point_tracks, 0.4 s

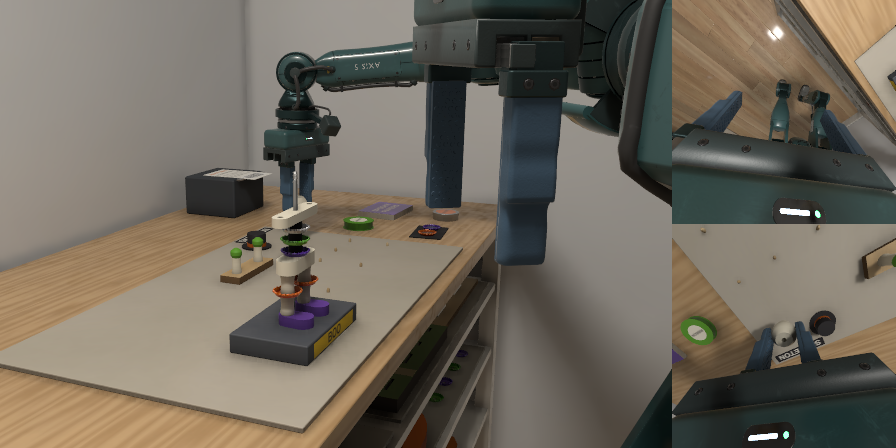R -63 -35 1175, -2 97 24, -61 18 -77, 31. L 73 -8 376, 0 97 24, -14 -23 96, 110. Base. Camera 1165, 0 -97 -24
0: (296.4, 127.6, 1.146)
1: (306.3, 198.9, 1.195)
2: (285.8, 203.8, 1.155)
10: (487.6, -35.3, 0.348)
11: (440.6, 184.8, 0.438)
12: (523.8, 239.2, 0.313)
base: (0.000, 0.000, 0.000)

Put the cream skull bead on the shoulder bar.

0: (294.7, 111.9, 1.073)
1: (295.7, 188.2, 1.124)
2: (293.8, 193.9, 1.080)
